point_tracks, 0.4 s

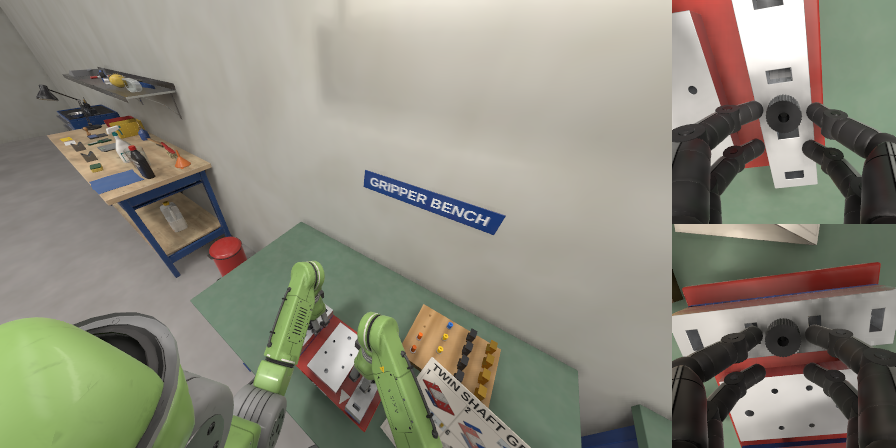R 94 435 657, 0 77 64, -68 47 -56, 34, tips 19 -25 146, 18 26 147, -18 25 146, -18 -25 146. L -79 336 775, 0 77 64, -68 -47 56, 35, tips 19 26 147, 18 -25 147, -18 -25 147, -18 25 147. Base. Camera 896, 0 -77 -64
0: (371.2, 355.3, 0.580)
1: (372.3, 363.6, 0.673)
2: (361.2, 379.1, 0.642)
3: (0.019, -0.025, 0.146)
4: (0.018, 0.026, 0.147)
5: (-0.018, 0.025, 0.146)
6: (-0.018, -0.025, 0.146)
10: (309.8, 301.2, 0.698)
11: (307.4, 314.6, 0.790)
12: (317.3, 326.0, 0.759)
13: (0.019, 0.026, 0.147)
14: (0.018, -0.025, 0.147)
15: (-0.018, -0.025, 0.147)
16: (-0.018, 0.025, 0.147)
base: (0.000, 0.000, 0.000)

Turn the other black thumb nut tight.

0: (370.2, 361.7, 0.569)
1: (363.5, 366.6, 0.667)
2: (368.6, 388.1, 0.626)
4: (0.018, 0.025, 0.147)
10: (305.3, 300.1, 0.702)
11: (300.3, 319.7, 0.777)
12: (316.1, 318.2, 0.781)
13: (0.018, 0.025, 0.147)
14: (0.018, -0.026, 0.147)
15: (-0.018, -0.024, 0.146)
16: (-0.018, 0.024, 0.147)
